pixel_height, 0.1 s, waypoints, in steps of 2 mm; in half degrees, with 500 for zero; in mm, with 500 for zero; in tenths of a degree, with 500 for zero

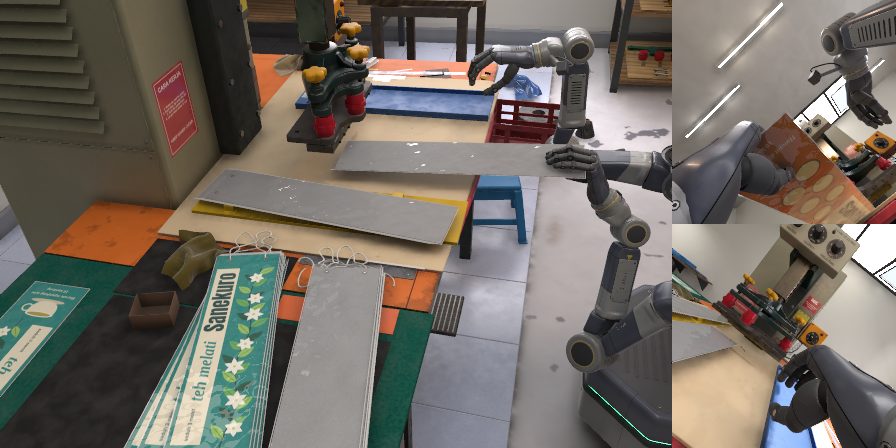R 297 699 1476, -62 78 9, -77 -63 11, 30, tips 15 24 124, 21 69 125, 4 69 125, -12 70 122, -28 72 109. L 408 765 1219, -93 -18 31, -21 97 -8, 0, tips 15 -41 124, 20 -54 125, 4 -52 125, -12 -49 122, -28 -51 109. Base. Camera 1580, -5 59 80, 100 9 0

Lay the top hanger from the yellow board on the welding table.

R480084441499500499500t500500500i500501500m500500500r500501500l500500500 L550160390501502505501t500486495i500509496m500503499r501502498l500500500 B500500500
